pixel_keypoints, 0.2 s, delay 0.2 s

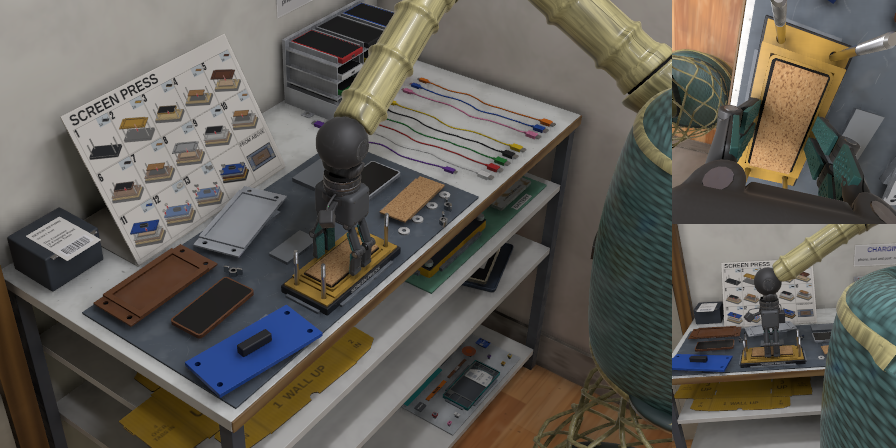R 11 52 1714, 0 80 60, -79 -36 49, 68. Base. Camera 1107, 0 -81 -59

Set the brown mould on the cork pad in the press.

R492436486 B500500500
